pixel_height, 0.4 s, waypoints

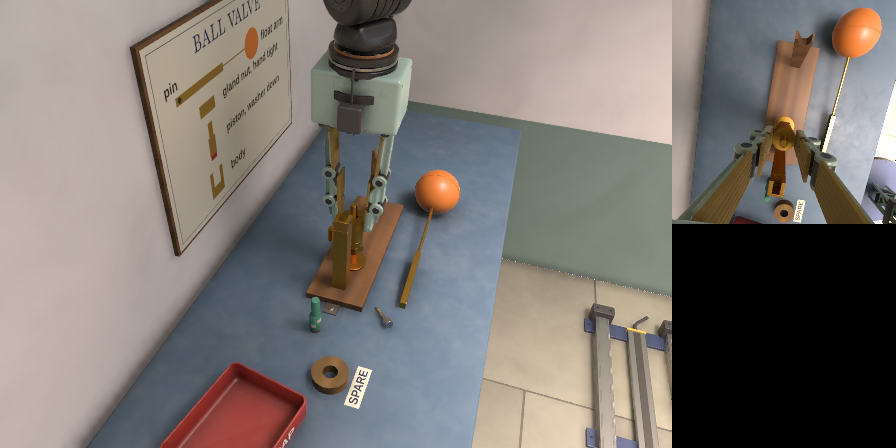R 39 524 685, -1 100 0, 96 0 -28, 38. Camera 645, 1 63 78, 100 -2 0

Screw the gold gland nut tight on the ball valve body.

R353210120500577499489
